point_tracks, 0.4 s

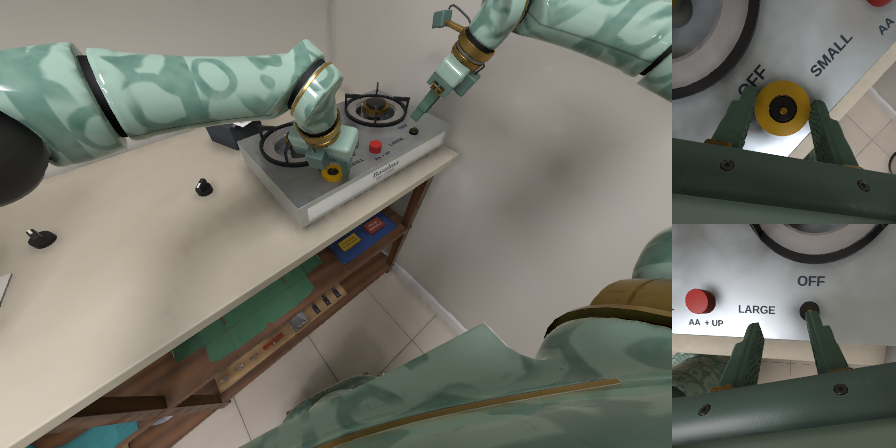R 199 -263 519, -33 36 87, 61 -63 48, 40. L -6 -120 481, 14 26 96, 93 30 -22, 49. Base. Camera 406, 0 -60 -80
0: (464.0, 57.4, 0.414)
1: (415.1, 114.4, 0.504)
2: (426.2, 104.6, 0.533)
10: (320.6, 131.1, 0.367)
11: (347.2, 171.3, 0.474)
12: (317.5, 163.6, 0.489)
base: (0.000, 0.000, 0.000)

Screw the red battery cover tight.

0: (463.9, 57.5, 0.414)
1: (415.0, 114.4, 0.504)
2: (426.1, 104.6, 0.533)
10: (320.7, 131.3, 0.367)
11: (350.6, 172.4, 0.472)
12: (314.4, 162.9, 0.491)
